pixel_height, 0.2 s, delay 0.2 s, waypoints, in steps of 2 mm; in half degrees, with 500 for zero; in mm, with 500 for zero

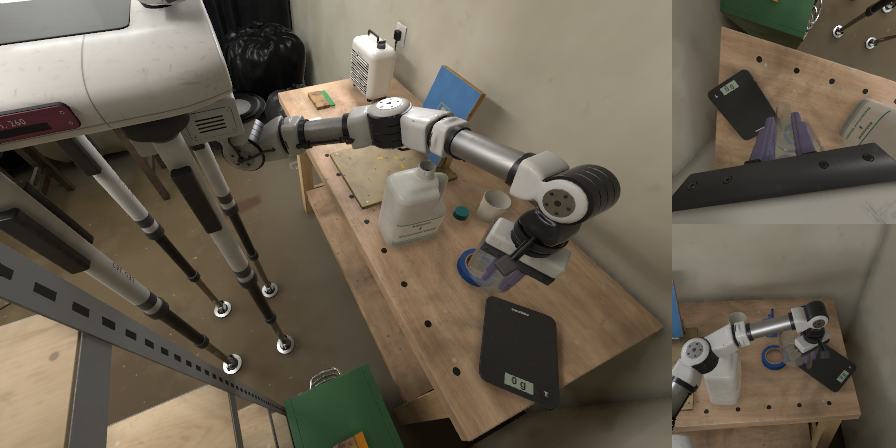R 305 491 240, -2 100 -4, -78 1 63, 22. Camera 1624, 0 80 60, 100 0 0

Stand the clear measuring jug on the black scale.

R491288554509532491478
